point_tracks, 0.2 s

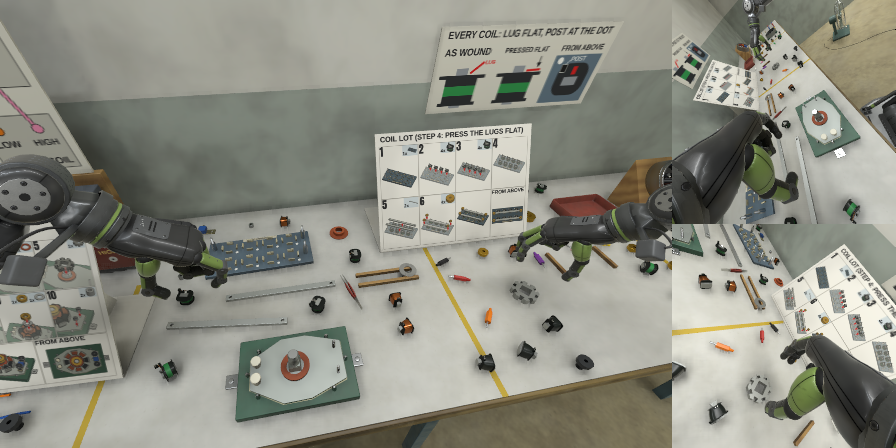R 433 84 621, -1 75 66, -75 -44 50, 69, tips 15 5 124, 23 89 126, 6 89 125, -10 40 66, -21 39 60. L -220 101 457, 0 76 65, -96 17 -20, 37, tips 15 -11 114, 15 -83 115, 6 -43 74, -10 -40 66, -21 -39 60. Base. Head 6 41. Camera 1383, 0 -75 -66
0: (574.3, 219.8, 0.542)
1: (567.8, 275.0, 0.599)
2: (520.7, 253.0, 0.643)
3: (0.015, 0.005, 0.124)
4: (0.023, 0.089, 0.126)
5: (0.006, 0.089, 0.125)
6: (-0.010, 0.040, 0.066)
7: (-0.021, 0.039, 0.060)
10: (161.1, 231.2, 0.379)
11: (170.6, 293.2, 0.452)
12: (210.5, 285.1, 0.463)
13: (0.015, -0.011, 0.114)
14: (0.015, -0.083, 0.115)
15: (0.006, -0.043, 0.074)
16: (-0.010, -0.040, 0.066)
17: (-0.021, -0.039, 0.060)
base: (0.000, 0.000, 0.000)
head: (0.099, 0.719)

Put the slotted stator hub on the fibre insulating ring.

0: (566.1, 229.9, 0.568)
1: (560.6, 282.0, 0.625)
2: (516.3, 259.4, 0.672)
3: (0.015, 0.004, 0.124)
4: (0.023, 0.090, 0.126)
10: (160.9, 231.4, 0.378)
11: (170.4, 293.5, 0.451)
12: (210.4, 285.3, 0.463)
15: (0.006, -0.044, 0.074)
head: (0.101, 0.718)
